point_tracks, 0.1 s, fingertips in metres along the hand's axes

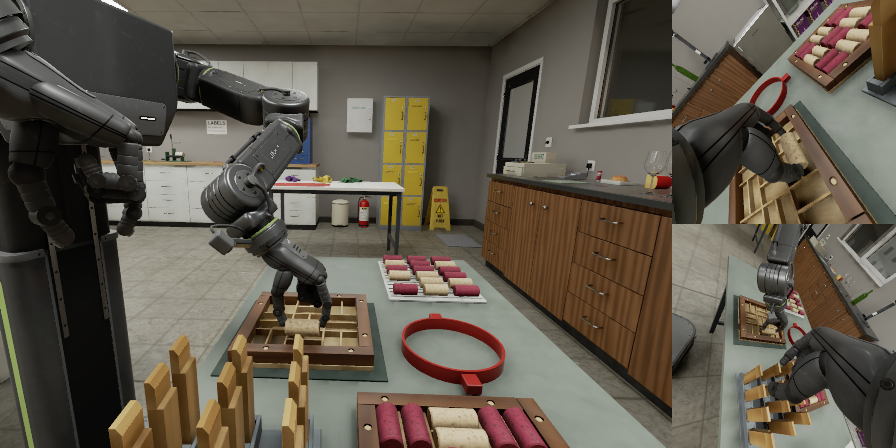R -183 2 259, -1 98 21, 64 -15 75, 15, tips 12 20 104, 13 60 105, 5 36 62, -9 34 55, -18 32 50. L -48 138 494, -2 98 21, -100 -2 2, 29, tips 13 -11 105, 13 -67 105, 6 -38 53, -8 -36 47, -18 -35 43. Base. Camera 301, 2 -98 -21
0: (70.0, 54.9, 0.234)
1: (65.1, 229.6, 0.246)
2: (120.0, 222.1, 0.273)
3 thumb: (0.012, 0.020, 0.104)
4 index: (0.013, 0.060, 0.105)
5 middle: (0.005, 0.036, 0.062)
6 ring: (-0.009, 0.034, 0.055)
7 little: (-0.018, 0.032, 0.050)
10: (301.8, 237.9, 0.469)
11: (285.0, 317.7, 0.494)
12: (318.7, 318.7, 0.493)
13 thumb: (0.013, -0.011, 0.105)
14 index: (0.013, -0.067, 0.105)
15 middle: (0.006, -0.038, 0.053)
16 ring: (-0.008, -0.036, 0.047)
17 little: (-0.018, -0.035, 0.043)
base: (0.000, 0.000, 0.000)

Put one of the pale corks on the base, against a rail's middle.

0: (70.7, 54.8, 0.234)
1: (65.6, 229.3, 0.246)
2: (120.3, 221.9, 0.273)
3 thumb: (0.013, 0.020, 0.104)
7 little: (-0.017, 0.033, 0.049)
10: (302.0, 253.1, 0.473)
11: (290.5, 331.6, 0.498)
12: (313.6, 332.2, 0.498)
13 thumb: (0.015, -0.025, 0.103)
14 index: (0.014, -0.053, 0.103)
16 ring: (-0.008, -0.035, 0.047)
